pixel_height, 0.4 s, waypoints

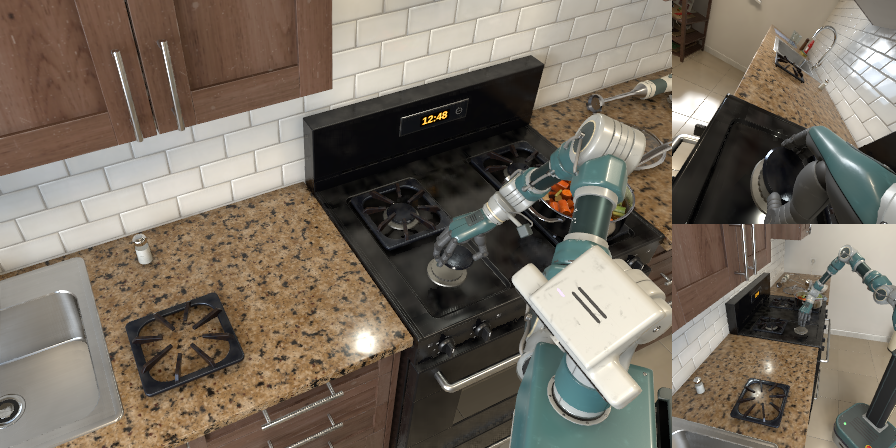R 300 1100 1012, -8 100 -4, -99 -9 -13, 72, tips 18 9 110, 23 96 127, 3 94 128, -13 91 126, -21 39 60. Base. Camera 1166, 0 70 72, 100 0 0

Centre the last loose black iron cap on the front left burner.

R449255046499521499485t498506498i499495501m500495500r501493500l500500500 B500500500
